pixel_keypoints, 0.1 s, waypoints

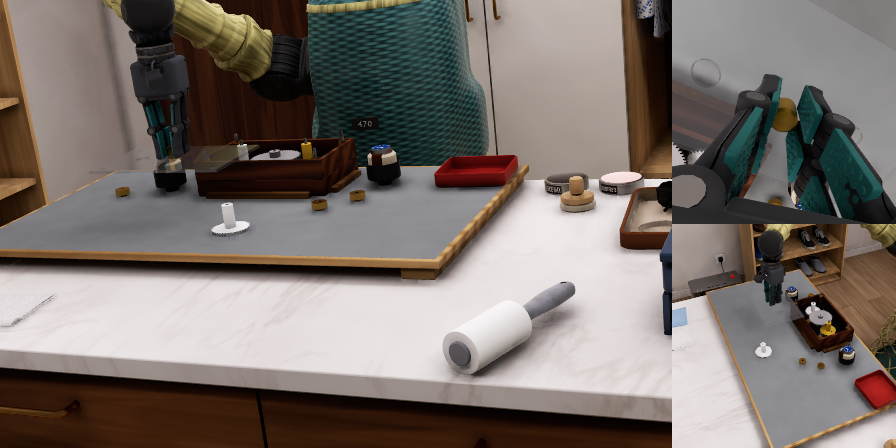R -277 -133 1896, 13 95 29, -96 4 28, 17. Camera 540, -13 -95 -29

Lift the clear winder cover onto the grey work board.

R307312496324415497314416494
